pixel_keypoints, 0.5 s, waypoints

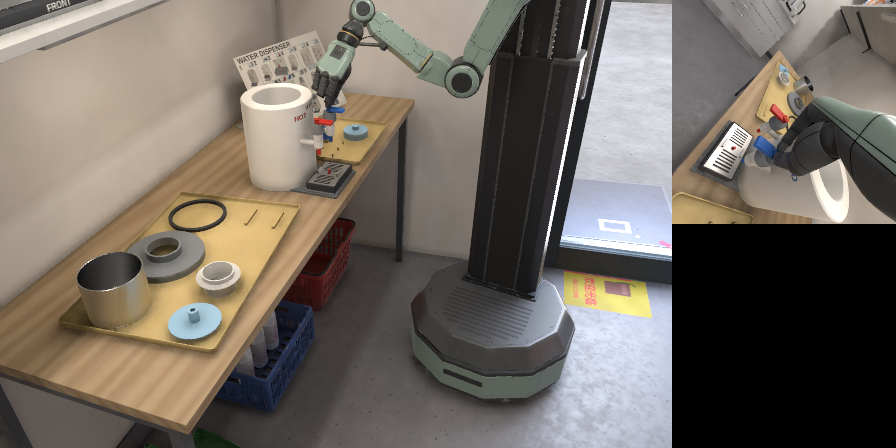R -18 -357 1699, -22 75 63, -46 49 -74, 0, tips 19 45 149, 22 67 150, 8 53 90, -13 48 80. Base. Camera 1683, -4 -83 -55

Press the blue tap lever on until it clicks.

R502262502494317502491320502t500499500i499504501m500500500r500500500 B500500500
